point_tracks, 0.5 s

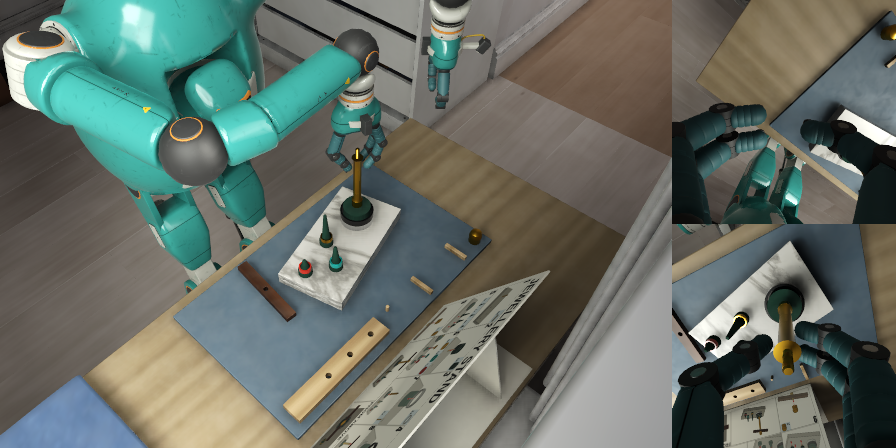R 37 -117 1098, 3 63 77, 90 -36 26, 19, tips 0 -19 146, 12 17 146, -12 18 147. L 204 -254 1184, 3 64 77, -5 77 -64, 26, tips 0 22 129, 12 -21 130, -12 -21 131. Base. Camera 980, -2 -63 -77
0: (354.9, 109.6, 1.005)
1: (345.9, 163.6, 1.093)
2: (364.5, 156.6, 1.103)
3: (0.000, -0.019, 0.146)
4: (0.012, 0.017, 0.146)
5: (-0.012, 0.018, 0.147)
10: (444.1, 43.5, 1.091)
11: (437.9, 103.2, 1.169)
12: (436.5, 88.7, 1.198)
13: (0.000, 0.022, 0.129)
14: (0.012, -0.021, 0.130)
15: (-0.012, -0.021, 0.131)
base: (0.000, 0.000, 0.000)

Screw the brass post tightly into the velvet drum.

0: (356.9, 109.5, 1.004)
1: (357.4, 167.5, 1.085)
2: (355.5, 153.0, 1.109)
3: (0.000, -0.018, 0.146)
5: (-0.012, 0.018, 0.146)
10: (444.1, 43.3, 1.091)
11: (437.9, 102.9, 1.169)
12: (436.5, 88.6, 1.198)
13: (0.000, 0.021, 0.129)
14: (0.012, -0.021, 0.131)
